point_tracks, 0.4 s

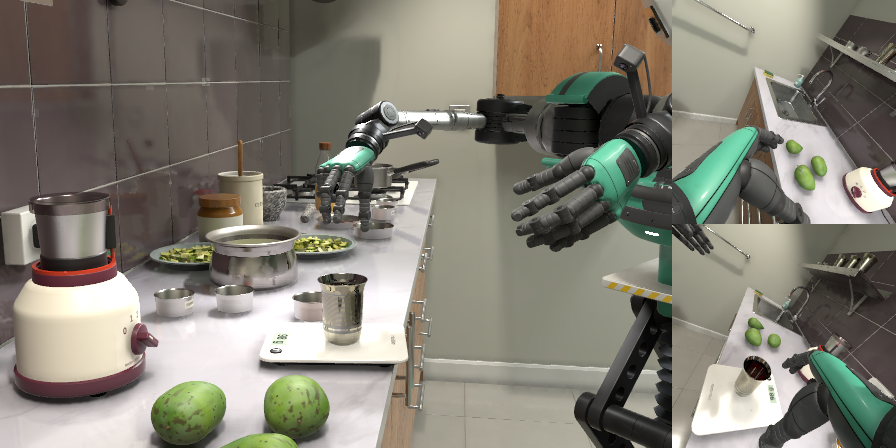R 22 -6 1251, -7 99 -11, -50 -13 -86, 95, tips 15 -8 124, 24 102 125, 6 102 125, -10 40 66, -21 39 60. L 217 -25 882, -86 38 33, 21 -33 92, 96, tips 15 12 123, 21 -106 124, 4 -106 125, -13 -107 122, -28 -104 102. Camera 1318, 0 -98 -19
0: (352.8, 147.3, 1.265)
1: (364.6, 223.6, 1.301)
2: (330.4, 214.2, 1.202)
3: (0.015, -0.008, 0.124)
4: (0.024, 0.102, 0.125)
5: (0.006, 0.102, 0.125)
6: (-0.010, 0.040, 0.066)
7: (-0.021, 0.039, 0.060)
10: (625.3, 158.3, 0.842)
11: (522.0, 186.5, 0.936)
12: (523.6, 217.3, 0.829)
13: (0.015, 0.012, 0.123)
14: (0.021, -0.106, 0.124)
15: (0.004, -0.106, 0.125)
16: (-0.013, -0.107, 0.122)
17: (-0.028, -0.104, 0.102)

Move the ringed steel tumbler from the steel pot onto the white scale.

0: (332.2, 162.3, 1.263)
1: (362.5, 236.2, 1.276)
2: (314.3, 228.8, 1.192)
3: (0.015, -0.009, 0.125)
5: (0.006, 0.103, 0.125)
10: (625.3, 158.4, 0.842)
11: (521.9, 186.6, 0.936)
12: (523.4, 217.3, 0.829)
